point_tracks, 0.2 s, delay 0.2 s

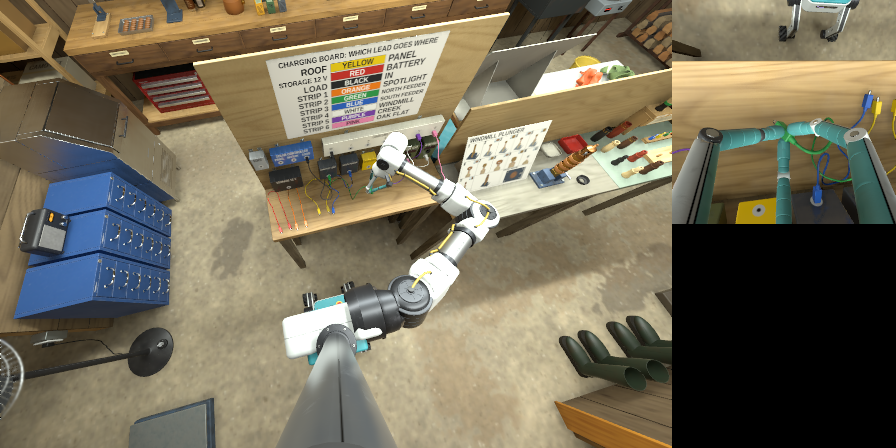R 170 -162 1068, -14 40 91, -95 -31 0, 6, tips 0 -6 197, 10 5 198, -10 5 198. Base. Camera 1048, 0 -37 -93
0: (378.5, 174.0, 0.959)
1: (373.3, 189.9, 1.068)
2: (368.0, 188.1, 1.068)
3: (0.000, -0.006, 0.197)
4: (0.010, 0.005, 0.198)
5: (-0.010, 0.005, 0.198)
base: (0.000, 0.000, 0.000)

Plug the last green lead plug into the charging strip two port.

0: (379.7, 167.0, 0.920)
1: (373.4, 172.5, 1.040)
2: (367.8, 176.3, 1.036)
3: (0.000, -0.005, 0.197)
4: (-0.017, 0.001, 0.187)
5: (0.017, 0.001, 0.187)
